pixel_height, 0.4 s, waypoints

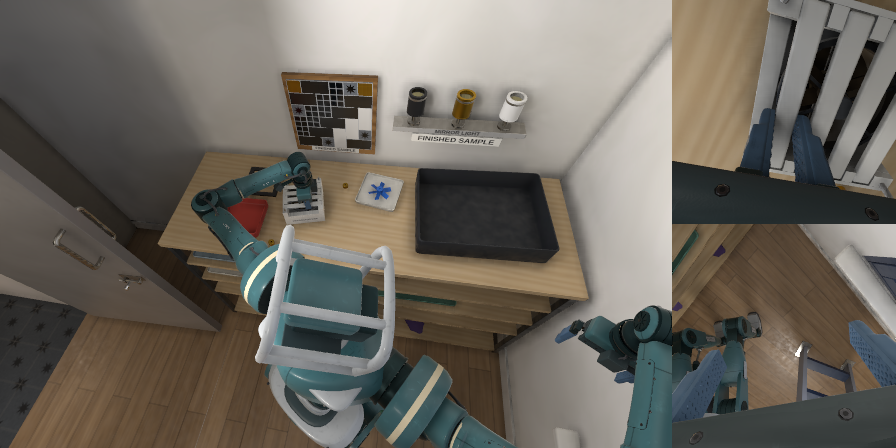R 484 772 144, 0 100 0, 75 0 -67, 110. L -173 969 730, 0 100 1, -8 -1 100, 18. Base. Camera 1055, -6 84 55, 100 7 0

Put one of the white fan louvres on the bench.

R589356283 L307201090500500500482 B500500500
